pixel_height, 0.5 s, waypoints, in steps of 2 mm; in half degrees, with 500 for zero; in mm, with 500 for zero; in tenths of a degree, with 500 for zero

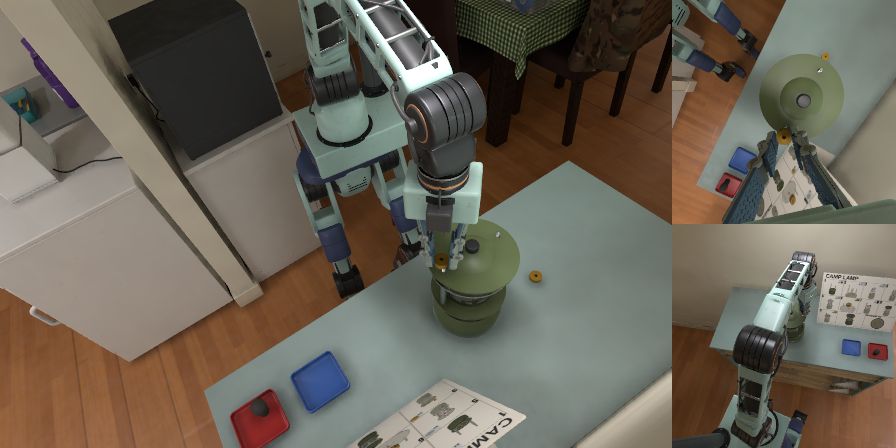R 57 576 369, -1 100 -1, 97 1 -26, 23. Base. Camera 1706, -16 77 62, 98 20 0

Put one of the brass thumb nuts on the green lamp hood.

R443254562500470500494 B500500500
